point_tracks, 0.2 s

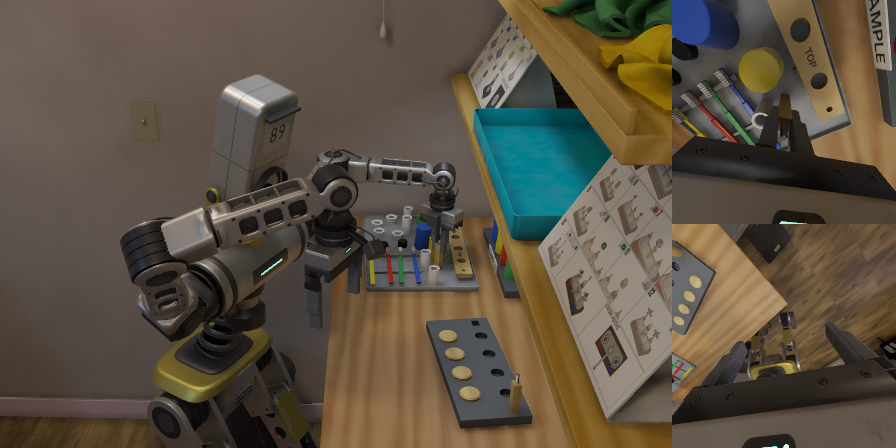R -1 131 1286, 1 89 46, -52 39 -76, 110. L 281 62 2106, 1 89 45, 74 30 -60, 15. Base. Camera 1932, -1 -89 -46
0: (333.9, 238.0, 1.231)
1: (354.2, 284.1, 1.335)
2: (313.4, 321.0, 1.236)
10: (440.9, 206.0, 2.052)
11: (443.7, 247.9, 2.096)
12: (433.2, 243.9, 2.116)
base: (0.000, 0.000, 0.000)

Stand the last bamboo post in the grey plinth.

0: (334.3, 237.8, 1.231)
1: (354.5, 283.9, 1.335)
2: (313.7, 320.7, 1.237)
10: (441.3, 205.5, 2.050)
11: (443.3, 247.1, 2.096)
12: (434.5, 243.8, 2.113)
